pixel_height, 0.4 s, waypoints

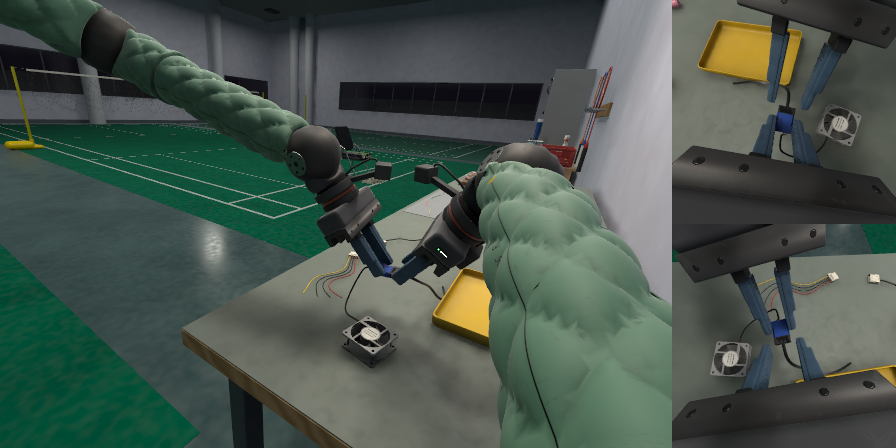R 124 231 449, -42 79 45, 51 -21 84, 34. L 88 237 472, 57 81 -14, -50 21 -84, 23. Camera 327, 2 34 94, 100 -6 0

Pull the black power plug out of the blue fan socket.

R401271087499501500500 L380263091500500500477
